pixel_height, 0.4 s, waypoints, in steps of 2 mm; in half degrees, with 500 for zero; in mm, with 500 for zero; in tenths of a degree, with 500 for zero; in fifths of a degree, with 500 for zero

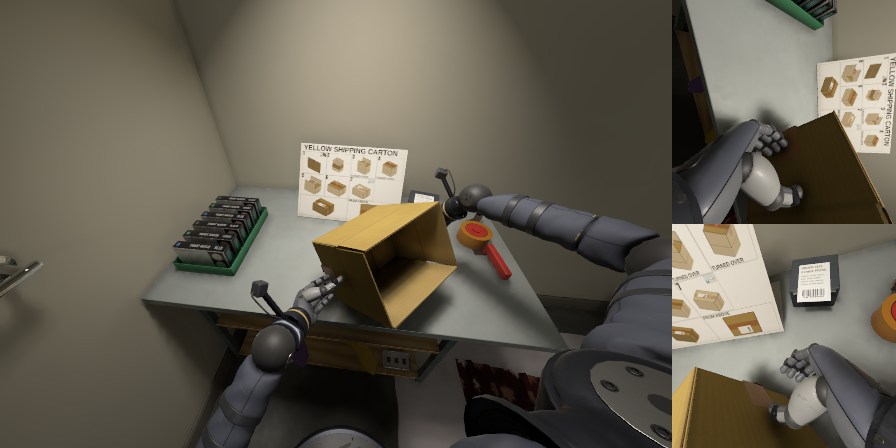R 234 499 537, -76 65 -8, 39 55 74, 46, tips 15 18 124, 21 79 125, 4 79 125, -12 79 121, -28 81 109. L -8 486 335, 77 0 63, 42 -74 -52, 61, tips 15 -8 124, 21 -84 125, 4 -84 125, -13 -85 122, -27 -87 109. Base. Head -19 41. Camera 1397, 0 66 75, 100 0 0

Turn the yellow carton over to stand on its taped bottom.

R405230447500499500519t500481500i500500500m500500500r500500500l500500500 L333279454473500478498t501498501i500499501m500500500r500499500 B500500500
